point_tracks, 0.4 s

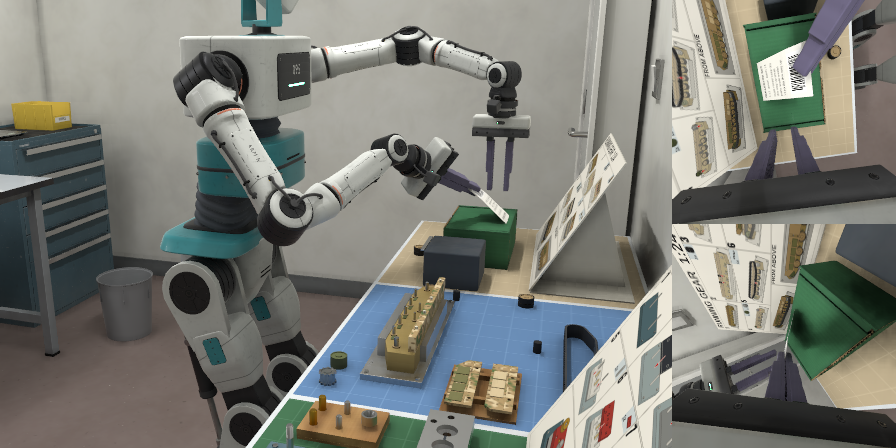R 309 -81 1558, 77 27 57, -54 74 39, 0. L 388 -93 1646, 1 96 26, -95 -8 30, 27. Base. Camera 483, 0 -97 -26
0: (434.9, 170.9, 1.489)
1: (474.2, 183.9, 1.554)
2: (468.7, 190.7, 1.562)
10: (499.9, 134.1, 1.615)
11: (487.1, 183.5, 1.653)
12: (507.0, 184.7, 1.639)
base: (0.000, 0.000, 0.000)

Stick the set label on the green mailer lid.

0: (428.9, 181.0, 1.499)
1: (468.2, 193.7, 1.563)
2: (462.8, 200.3, 1.571)
10: (499.9, 134.1, 1.615)
11: (487.2, 183.6, 1.653)
12: (507.0, 184.8, 1.639)
